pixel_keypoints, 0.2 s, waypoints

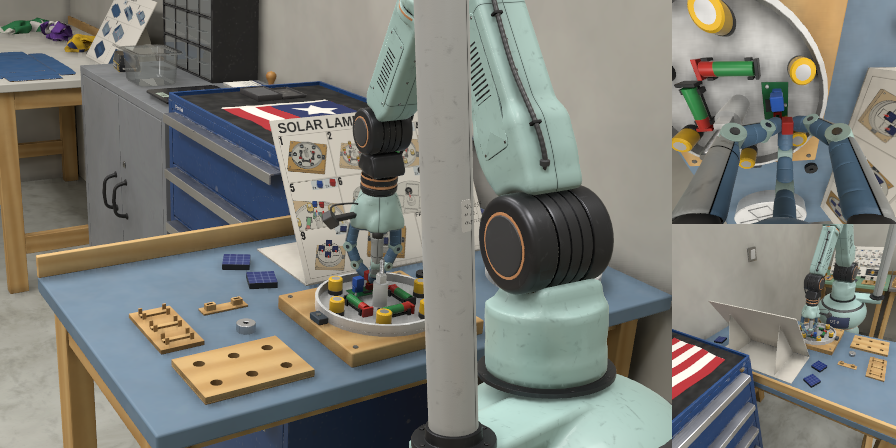R 62 82 1533, -4 91 40, -2 -41 91, 7, tips 0 -9 145, 12 10 146, -7 5 145. Base. Camera 655, 4 -94 -34

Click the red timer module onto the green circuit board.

R545485496541587499539579495t500507495i486489492m512491492 B500500500
